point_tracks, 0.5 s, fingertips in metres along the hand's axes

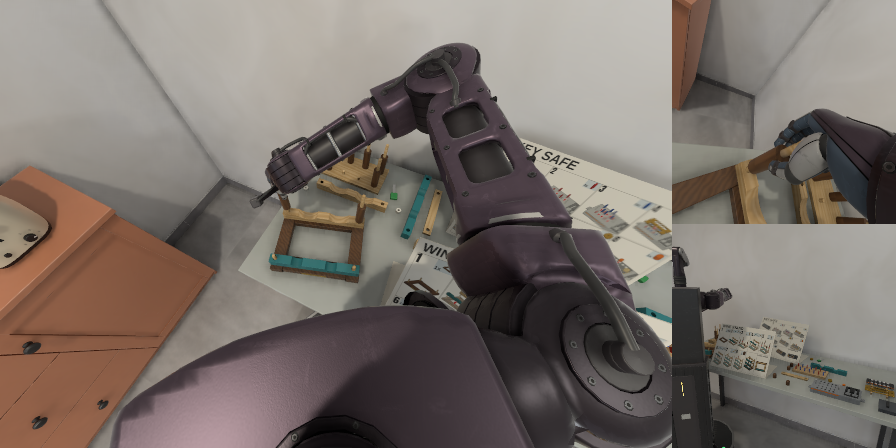R -144 -84 593, 0 44 90, -53 -76 37, 17, tips 13 25 104, 20 54 105, 5 55 105, -9 35 47, -18 35 43. Base. Camera 642, 0 -45 -89
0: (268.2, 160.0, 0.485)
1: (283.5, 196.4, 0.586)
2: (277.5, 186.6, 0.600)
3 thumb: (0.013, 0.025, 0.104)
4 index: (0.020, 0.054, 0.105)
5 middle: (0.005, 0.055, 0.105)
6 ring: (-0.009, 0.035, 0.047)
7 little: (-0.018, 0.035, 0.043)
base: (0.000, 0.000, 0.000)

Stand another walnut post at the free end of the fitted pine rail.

0: (268.9, 163.6, 0.494)
1: (283.0, 196.6, 0.598)
2: (279.5, 190.8, 0.606)
3 thumb: (0.016, 0.043, 0.098)
4 index: (0.018, 0.046, 0.103)
5 middle: (0.005, 0.046, 0.102)
6 ring: (-0.009, 0.036, 0.047)
